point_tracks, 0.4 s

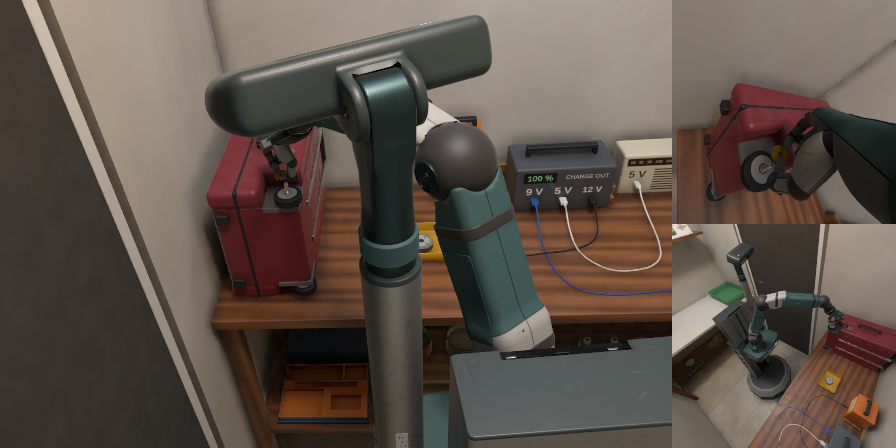R -106 -97 1167, 10 79 61, -56 -46 69, 10, tips 18 29 106, 18 64 108, 6 44 65. Base. Camera 1643, -10 -79 -61
0: (272.1, 121.6, 1.094)
1: (285.8, 178.0, 1.157)
2: (278.3, 171.8, 1.177)
3: (0.018, 0.029, 0.106)
4: (0.018, 0.064, 0.108)
5: (0.006, 0.044, 0.065)
base: (0.000, 0.000, 0.000)

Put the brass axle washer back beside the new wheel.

0: (275.4, 125.4, 1.089)
1: (288.5, 181.3, 1.154)
2: (281.9, 176.0, 1.172)
3: (0.017, 0.030, 0.105)
4: (0.018, 0.061, 0.106)
